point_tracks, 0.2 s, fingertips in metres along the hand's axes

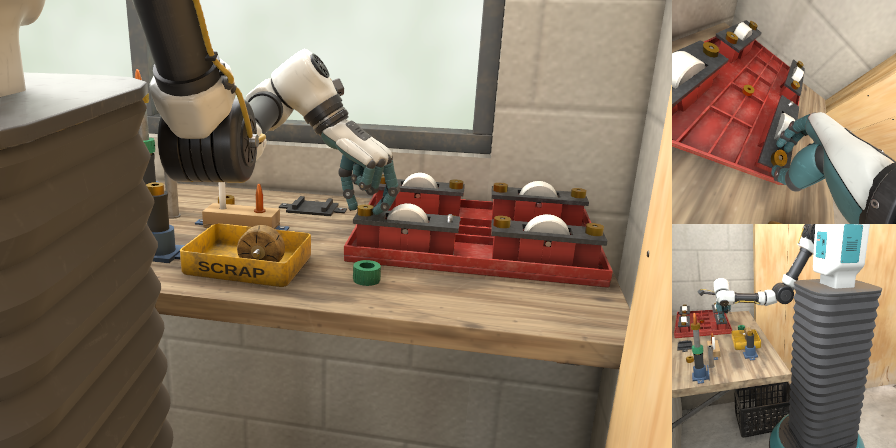R 50 -33 1055, -1 94 33, 94 12 -32, 28, tips 13 25 124, 23 67 125, 6 67 125, -10 43 56, -22 42 51. Base. Camera 406, 1 -94 -34
0: (367.9, 129.1, 1.015)
1: (351.9, 201.0, 1.063)
2: (380.0, 204.3, 1.048)
3 thumb: (0.013, 0.025, 0.124)
4 index: (0.023, 0.067, 0.125)
5 middle: (0.006, 0.067, 0.125)
6 ring: (-0.010, 0.043, 0.056)
7 little: (-0.022, 0.042, 0.051)
base: (0.000, 0.000, 0.000)

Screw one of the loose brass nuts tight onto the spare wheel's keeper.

0: (368.0, 129.1, 1.015)
1: (350.8, 203.3, 1.051)
2: (380.7, 202.1, 1.059)
3 thumb: (0.013, 0.024, 0.124)
4 index: (0.023, 0.068, 0.125)
5 middle: (0.006, 0.069, 0.125)
6 ring: (-0.010, 0.043, 0.058)
7 little: (-0.022, 0.041, 0.052)
